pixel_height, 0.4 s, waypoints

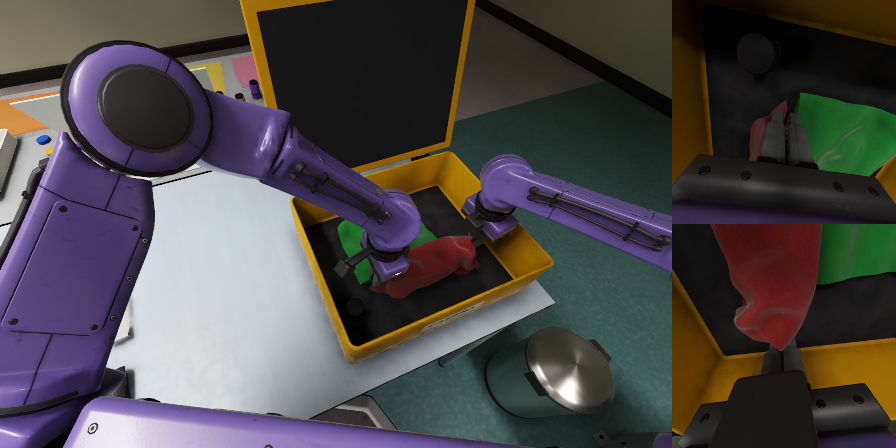R 321 575 369, 15 99 7, -43 0 90, 6. L 88 576 273, 1 100 0, -37 0 93, 7. Base. Head 6 54. Camera 643, 0 81 58, 100 0 0

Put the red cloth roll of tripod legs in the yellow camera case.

R475243058500500500499 L378281057501500500498
